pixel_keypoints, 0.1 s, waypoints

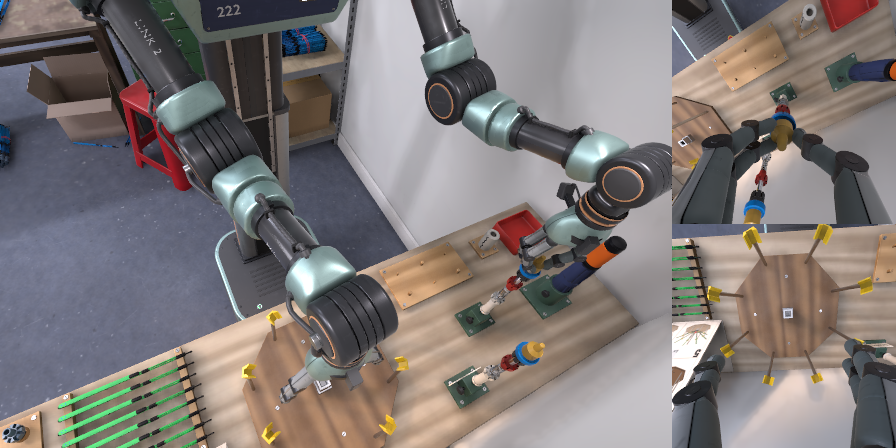R -6 226 569, -9 56 82, 89 -32 32, 126, tips 0 -75 146, 12 74 147, -12 74 147. L 365 69 671, -9 56 82, 99 11 3, 14, tips 0 16 146, 12 -16 147, -12 -14 146. Base. Camera 1633, 9 -56 -82

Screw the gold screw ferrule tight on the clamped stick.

R502687500450754500536689500 L743499498707559494696551503t500490496i500508498m500506498 B500500500
